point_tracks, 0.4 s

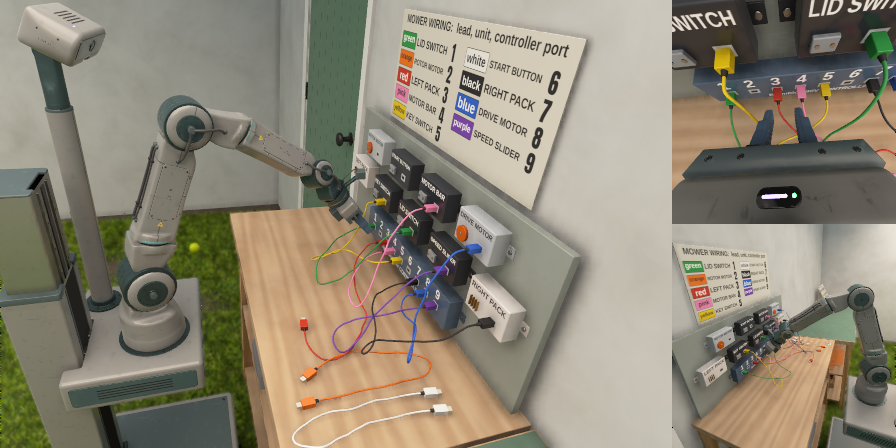R 83 5 1244, 59 60 54, 28 47 -83, 30. Base. Camera 1562, 7 -87 -48
0: (339.6, 198.4, 1.179)
1: (361.3, 220.8, 1.265)
2: (367.2, 229.1, 1.223)
base: (0.000, 0.000, 0.000)

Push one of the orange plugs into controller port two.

0: (315.0, 193.4, 1.117)
1: (344.1, 223.5, 1.174)
2: (341.9, 232.5, 1.131)
